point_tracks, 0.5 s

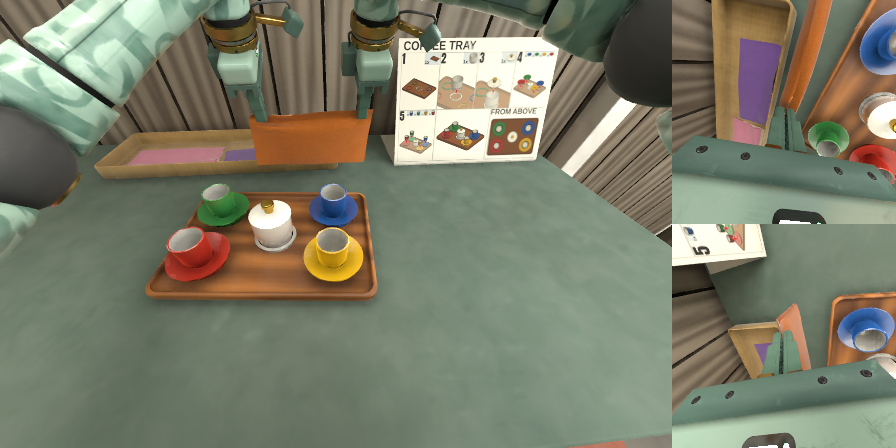R 52 -228 449, -2 42 91, 9 91 -41, 2. L -146 -214 433, -2 40 92, 10 91 -40, 2. Base. Head -6 46. Camera 344, 0 -70 -72
0: (370.9, 39.9, 0.340)
1: (360.0, 105.6, 0.454)
2: (361.5, 113.3, 0.444)
10: (235.8, 40.9, 0.323)
11: (259.3, 116.2, 0.428)
12: (259.7, 108.1, 0.437)
base: (0.000, 0.000, 0.000)
head: (-0.099, 0.801)

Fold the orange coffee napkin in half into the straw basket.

0: (371.3, 39.8, 0.340)
1: (360.2, 105.2, 0.454)
2: (361.9, 113.5, 0.444)
10: (236.1, 40.7, 0.323)
11: (259.4, 116.4, 0.428)
12: (259.9, 107.7, 0.437)
base: (0.002, 0.113, -0.002)
head: (-0.098, 0.801)
